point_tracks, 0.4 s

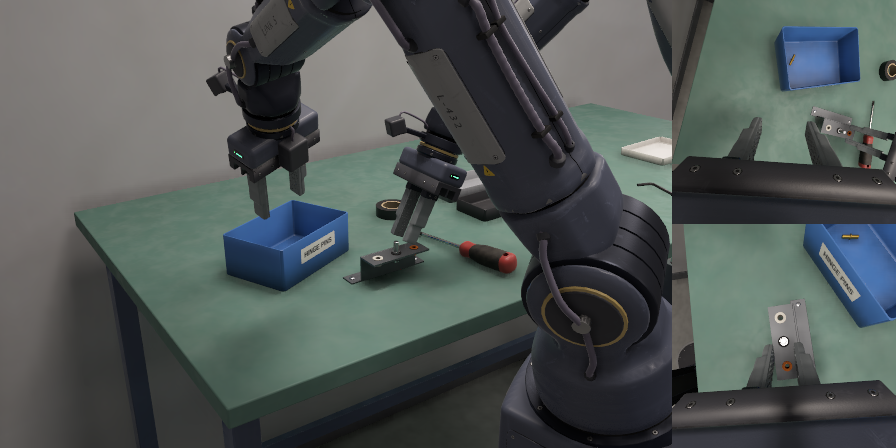R 106 12 1101, -36 92 16, -47 -32 82, 24. L -74 -36 952, 1 70 71, 70 -52 49, 52. Camera 510, -3 -92 -38
0: (434.5, 157.4, 1.082)
1: (412.4, 235.6, 1.083)
2: (396.7, 226.0, 1.118)
10: (272.0, 123.0, 0.866)
11: (298.6, 182.2, 0.970)
12: (258.2, 209.4, 0.934)

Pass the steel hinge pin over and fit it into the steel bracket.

0: (446.8, 105.6, 1.061)
1: (429.6, 186.8, 1.068)
2: (413.1, 178.6, 1.103)
10: (272.1, 123.0, 0.866)
11: (298.7, 182.3, 0.969)
12: (258.3, 209.5, 0.934)
